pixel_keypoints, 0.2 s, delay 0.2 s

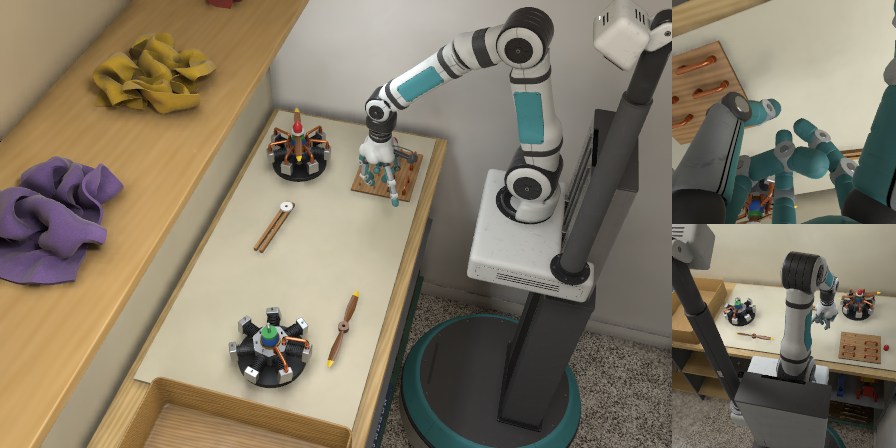R 113 -125 1896, -1 68 73, -100 4 -4, 21, tips 0 -19 147, 110 -36 130, 11 14 146, -11 15 147, 20 7 93. Base. Camera 1487, 0 -67 -74

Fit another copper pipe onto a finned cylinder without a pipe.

R554366555560415551544412555t500500500i501499499m500500500r500500500l500500501 B500500500
